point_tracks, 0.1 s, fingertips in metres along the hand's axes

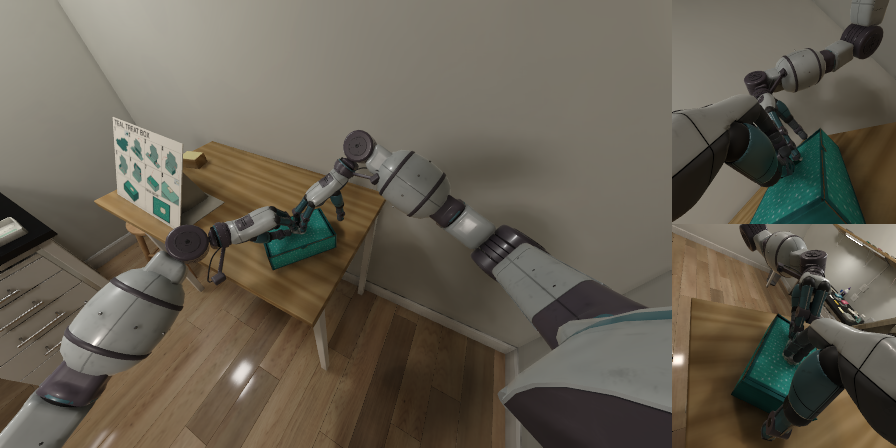R -45 -9 714, -7 71 70, -92 23 -32, 110, tips 21 -7 153, 30 123 155, 6 123 154. L -139 15 665, 49 14 86, -68 68 28, 0, tips 23 -45 153, 26 -69 154, 9 -56 79. Base. Head -24 46. Camera 585, 0 -70 -72
0: (321.8, 189.5, 0.630)
1: (339.3, 215.6, 0.735)
2: (301.1, 224.9, 0.693)
3 thumb: (0.021, -0.007, 0.153)
4 index: (0.030, 0.123, 0.155)
5 middle: (0.006, 0.123, 0.154)
10: (256.2, 222.7, 0.562)
11: (286.2, 230.5, 0.668)
12: (290.4, 225.9, 0.662)
13 thumb: (0.023, -0.045, 0.153)
14 index: (0.026, -0.069, 0.154)
15 middle: (0.009, -0.056, 0.079)
base: (0.000, 0.000, 0.000)
head: (-0.417, 0.803)

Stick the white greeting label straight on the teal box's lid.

0: (320.5, 191.7, 0.636)
1: (339.5, 216.8, 0.740)
2: (301.7, 227.0, 0.701)
5 middle: (0.006, 0.122, 0.156)
10: (255.2, 222.7, 0.562)
11: (284.7, 231.3, 0.669)
12: (290.3, 225.1, 0.661)
13 thumb: (0.022, -0.037, 0.153)
14 index: (0.025, -0.074, 0.154)
15 middle: (0.009, -0.056, 0.087)
